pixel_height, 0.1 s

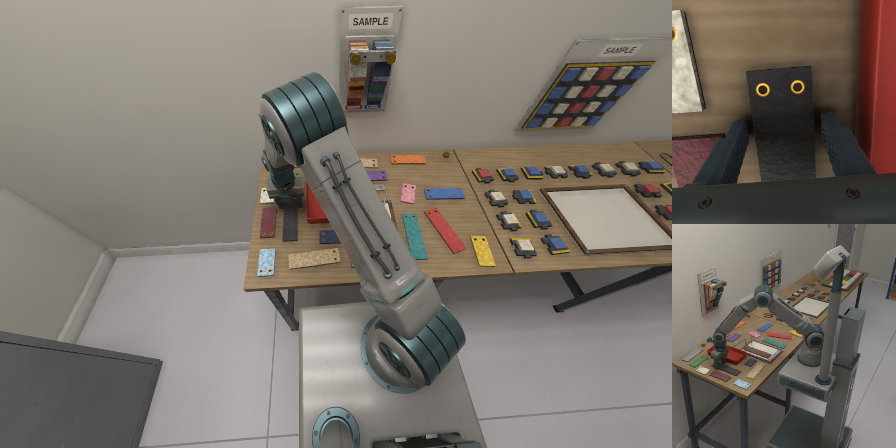R -159 680 541, -1 100 10, 100 0 9, 59. Base. Head -5 56. Camera 695, 0 83 56, 100 0 0

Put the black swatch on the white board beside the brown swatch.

R289203014500500500500 B500500500
